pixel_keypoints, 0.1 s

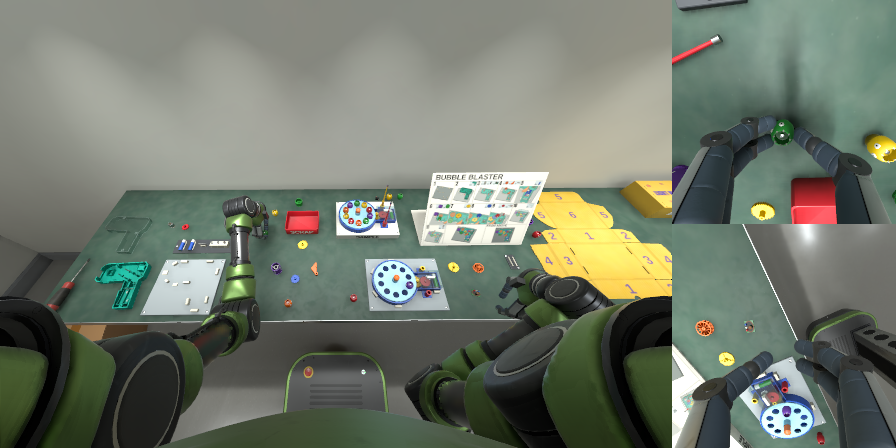R 481 222 641, 0 58 82, -34 77 -54, 24, tips 0 -21 145, 12 20 146, -12 20 146. L -302 32 944, 0 61 79, 17 -78 61, 18, tips 0 18 146, 12 -17 147, -12 -17 147. Base. Head 0 54. Camera 1565, 0 -58 -81

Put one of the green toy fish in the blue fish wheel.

R696592500665601504667627496t500499500i500500500m500500500 L420481494429505490426512500t500495498i500504498m500504498 B500500500
